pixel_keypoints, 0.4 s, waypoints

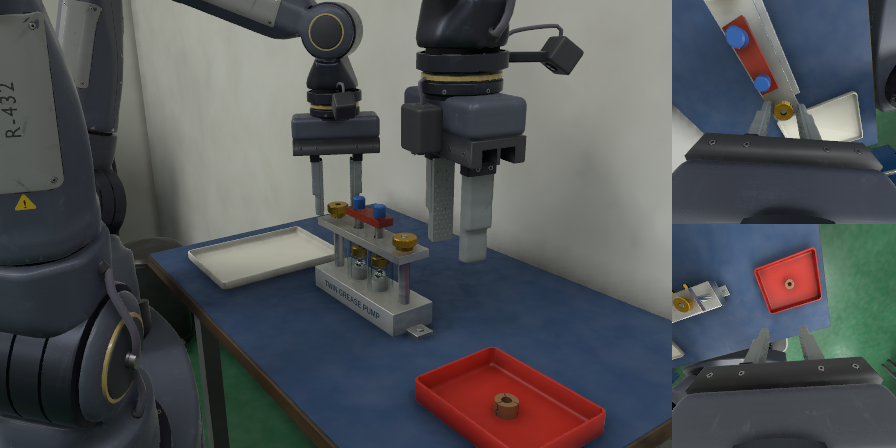R 102 10 524, 3 94 33, 34 30 -89, 42. L 2 -26 834, 3 95 32, -100 4 -3, 36. Base. Camera 367, -3 -94 -33

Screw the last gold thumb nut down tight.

R623303500 L498338500489479474511462526
